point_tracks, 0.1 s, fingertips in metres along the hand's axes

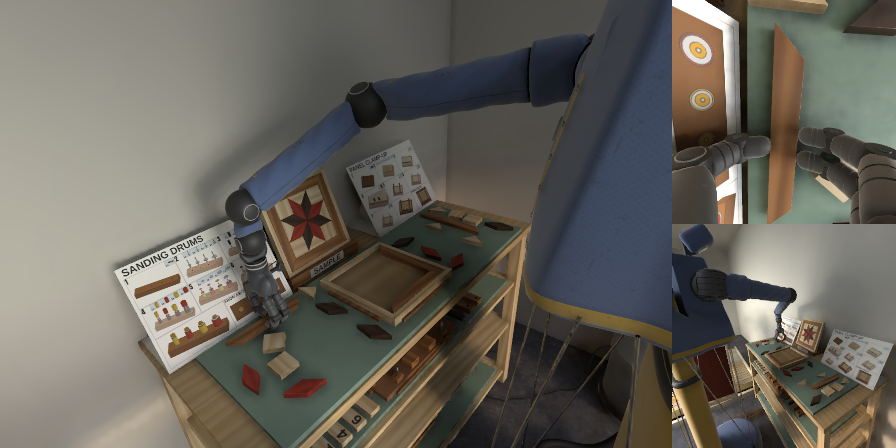R -195 274 1138, 10 88 46, 71 27 -66, 30, tips 0 -27 159, 15 26 160, -15 26 160. Camera 773, -10 -88 -46
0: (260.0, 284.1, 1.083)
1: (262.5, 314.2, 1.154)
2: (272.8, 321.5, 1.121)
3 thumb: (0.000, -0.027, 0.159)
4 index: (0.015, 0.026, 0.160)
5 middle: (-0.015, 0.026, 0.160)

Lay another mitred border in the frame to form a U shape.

0: (260.1, 284.7, 1.084)
1: (263.3, 315.2, 1.153)
2: (272.0, 321.4, 1.125)
3 thumb: (0.000, -0.024, 0.158)
4 index: (0.015, 0.021, 0.160)
5 middle: (-0.015, 0.021, 0.160)
